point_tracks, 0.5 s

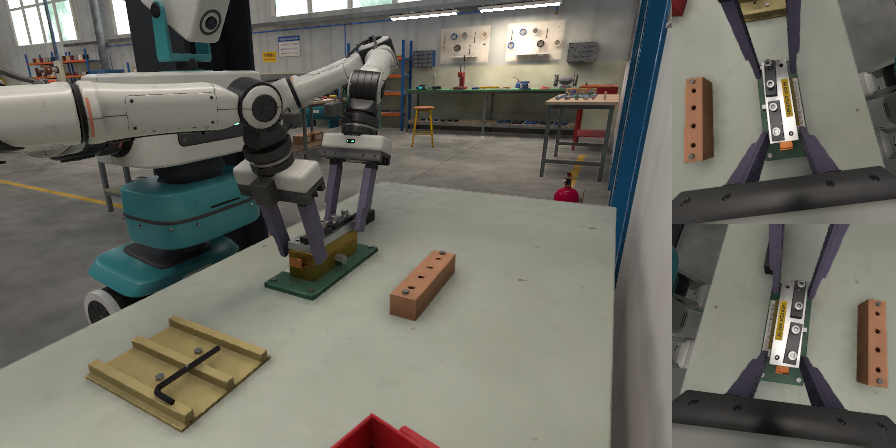R -56 45 727, 20 79 58, 85 15 -50, 60. L 16 -2 835, -15 99 3, -85 -15 50, 56. Base. Camera 1137, -3 -95 -33
0: (281.3, 189.9, 0.657)
1: (282.2, 245.8, 0.747)
2: (321.5, 254.4, 0.707)
10: (353.2, 159.4, 0.831)
11: (326.5, 218.9, 0.854)
12: (361.0, 224.7, 0.816)
base: (0.000, 0.000, 0.000)

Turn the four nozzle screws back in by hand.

0: (245.9, 185.6, 0.589)
1: (243.5, 255.1, 0.665)
2: (285.4, 265.4, 0.625)
10: (346.8, 140.6, 0.813)
11: (322.7, 202.4, 0.843)
12: (359.4, 207.2, 0.813)
